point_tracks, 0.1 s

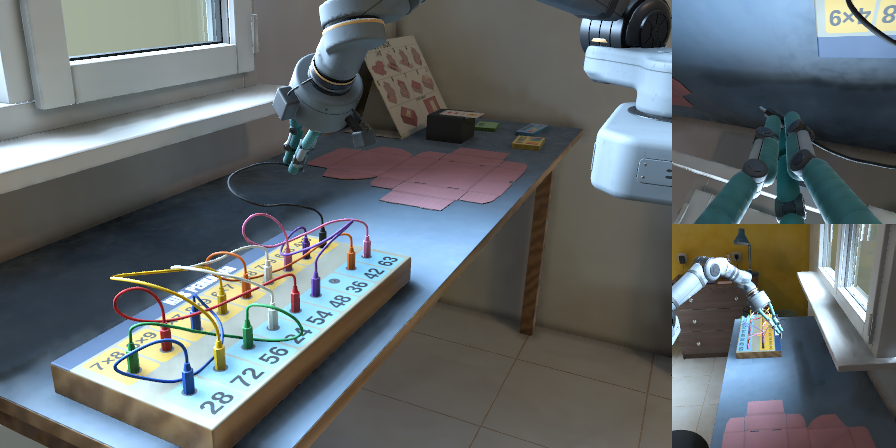R -67 -102 1052, -30 50 81, -2 85 -53, 6. Camera 430, 0 -94 -35
0: (313.7, 113.6, 0.955)
1: (294.2, 154.3, 1.059)
2: (293.3, 167.2, 1.045)

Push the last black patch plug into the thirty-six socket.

0: (324.6, 110.5, 0.912)
1: (302.8, 153.6, 1.015)
2: (297.9, 162.5, 1.004)
